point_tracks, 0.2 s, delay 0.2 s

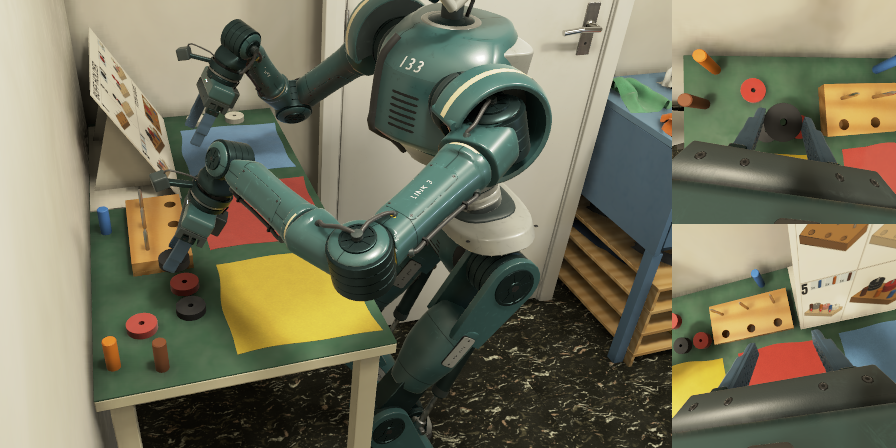R -288 -190 1381, -50 79 35, -30 -54 79, 75. L -274 50 1152, -53 71 46, -4 -57 82, 51. Base. Camera 1583, 4 -83 -55
0: (219.6, 78.4, 1.339)
1: (196.6, 139.8, 1.343)
2: (190.4, 119.6, 1.418)
10: (204.3, 201.1, 1.097)
11: (176.3, 240.3, 1.181)
12: (169.9, 265.5, 1.123)
base: (0.000, 0.000, 0.000)

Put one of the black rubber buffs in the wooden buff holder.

0: (219.5, 78.3, 1.339)
1: (196.5, 139.7, 1.343)
2: (190.2, 119.6, 1.418)
10: (186.6, 182.6, 1.141)
11: (162.0, 221.2, 1.227)
12: (153.3, 243.2, 1.171)
